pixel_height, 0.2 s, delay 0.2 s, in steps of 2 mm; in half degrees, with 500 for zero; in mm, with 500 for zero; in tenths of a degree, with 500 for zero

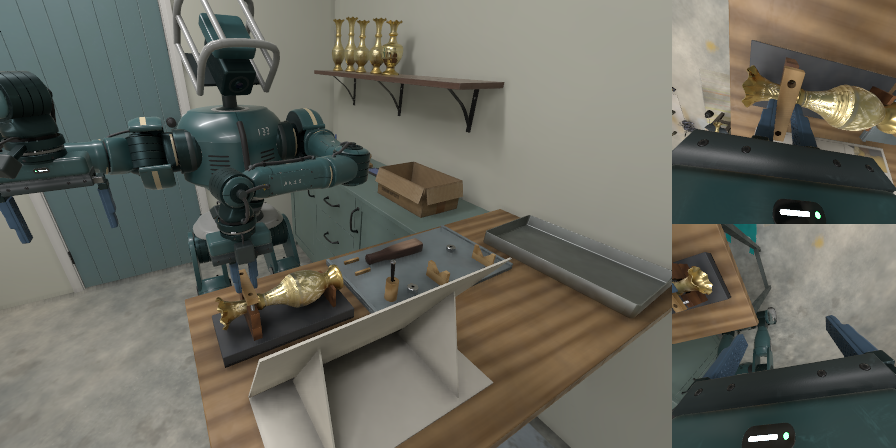R -447 262 474, 0 100 0, -88 0 -47, 110. L -177 410 514, 0 100 0, 88 0 48, 21. Base. Camera 1379, 1 46 89, 100 -2 0

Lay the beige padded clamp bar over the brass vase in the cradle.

R070226559 L246291473500500500479 B500500500
